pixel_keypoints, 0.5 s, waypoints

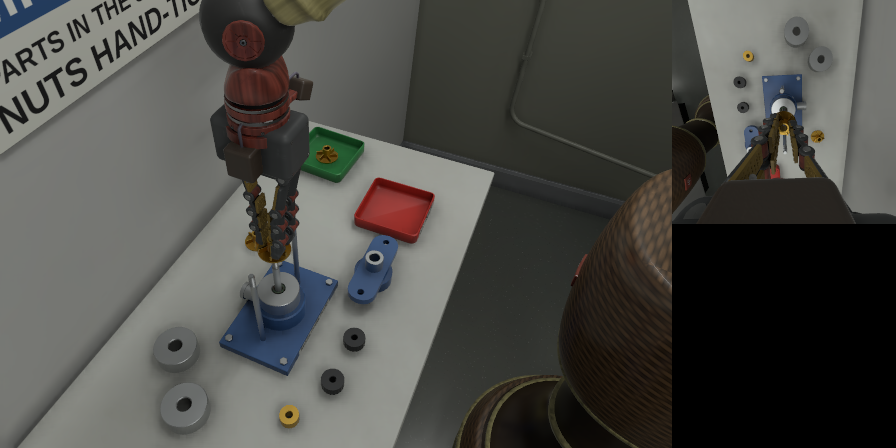R -80 12 656, -1 69 73, -91 -31 28, 15. Camera 670, 0 -68 -73

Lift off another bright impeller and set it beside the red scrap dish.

R457291578472413569452404567
